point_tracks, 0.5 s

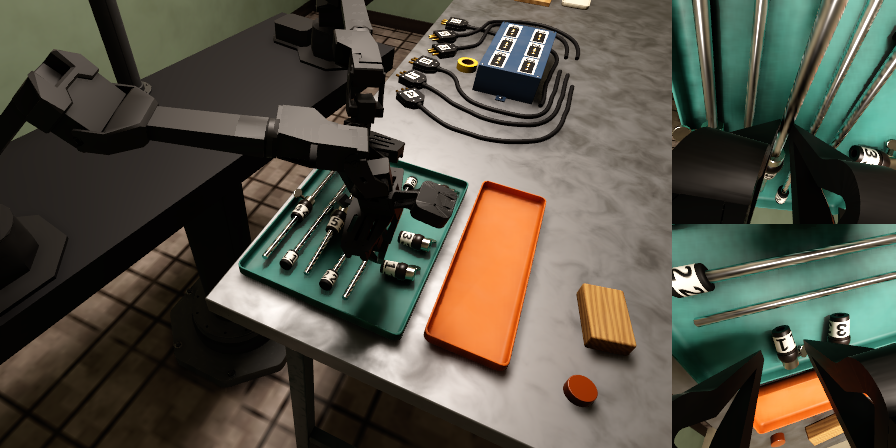R 74 38 693, 25 63 74, 37 -76 53, 38. L 33 -63 812, -7 83 55, 89 30 -34, 10. Camera 587, 2 -70 -72
0: (367.9, 195.2, 0.605)
1: (377.1, 263.5, 0.678)
2: (389.2, 233.4, 0.708)
10: (360.0, 124.0, 0.746)
11: (360.9, 189.9, 0.807)
12: (346.1, 185.4, 0.817)

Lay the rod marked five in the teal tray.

0: (369.8, 197.7, 0.608)
1: (378.9, 265.7, 0.680)
2: (390.9, 235.8, 0.711)
10: (359.3, 135.3, 0.760)
11: (357.7, 198.8, 0.822)
12: (347.8, 195.8, 0.828)
